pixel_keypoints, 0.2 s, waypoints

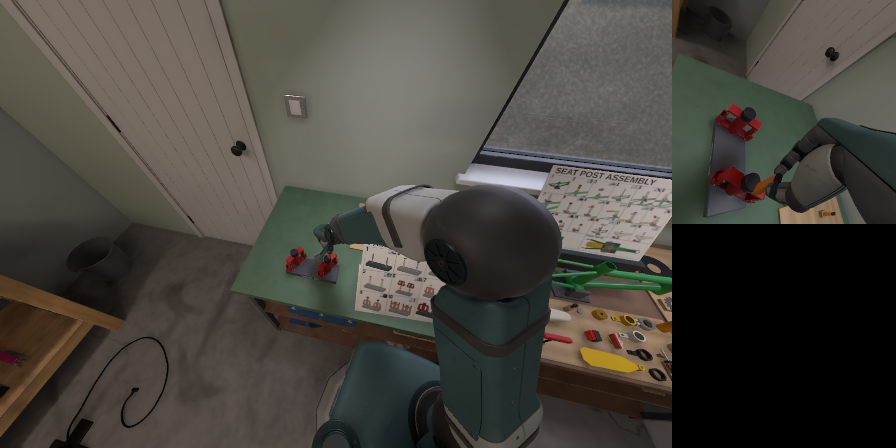R -29 84 757, 13 64 76, -57 -58 58, 2, tips 15 34 124, 16 58 125, 7 45 62. Base. Head 25 52. Camera 858, 0 -62 -79

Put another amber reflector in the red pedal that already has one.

R474519506482551512481547504t501510497i502490497m500500500 B500500500
